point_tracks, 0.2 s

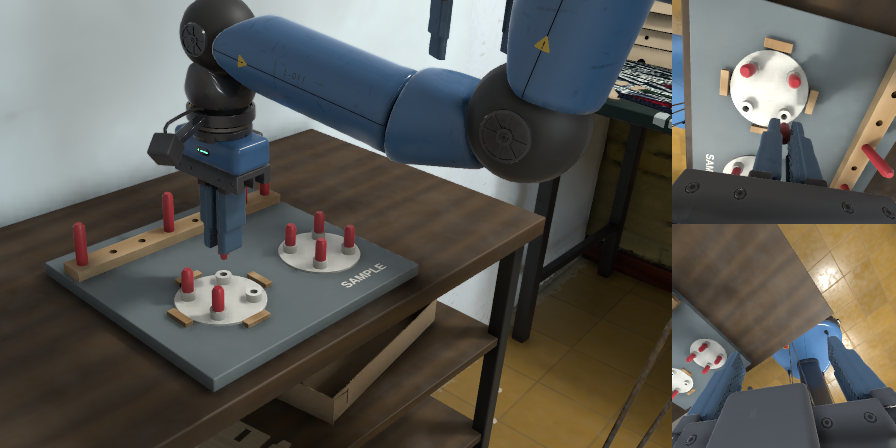R 177 -227 1028, -5 89 45, 94 -11 33, 94. L -123 14 878, -5 89 46, -77 -32 55, 11. Base. Camera 493, 5 -89 -45
0: (486.4, -52.6, 0.974)
1: (433.5, 47.2, 1.010)
2: (511.9, 43.6, 1.047)
10: (220.3, 132.6, 0.823)
11: (212.4, 231.1, 0.886)
12: (232.3, 240.6, 0.869)
base: (0.000, 0.000, 0.000)

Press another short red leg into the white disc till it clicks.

0: (486.2, -52.4, 0.974)
1: (433.3, 47.3, 1.010)
2: (511.7, 43.8, 1.047)
10: (220.5, 133.5, 0.823)
11: (216.0, 233.6, 0.883)
12: (228.9, 239.8, 0.872)
